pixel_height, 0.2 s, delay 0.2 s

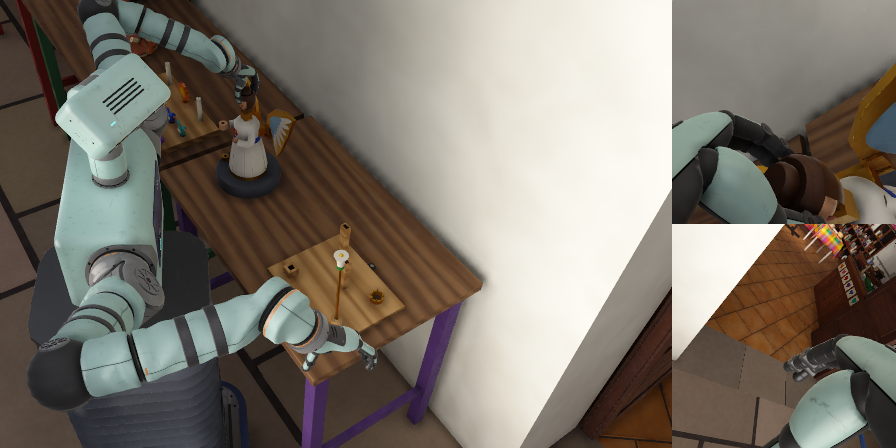R 64 944 584, 0 100 0, 99 0 15, 81, tips 13 -10 103, 18 89 104, 3 90 105. L -173 1139 1548, -2 100 2, -56 1 -83, 43, tips 13 -9 105, 20 -64 105, 5 -64 105. Base. Camera 1433, 5 73 69, 100 -6 0

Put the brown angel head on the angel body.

R337361490500500500500 L245097284500500500485t503463490i498518496m499517495 B500500500
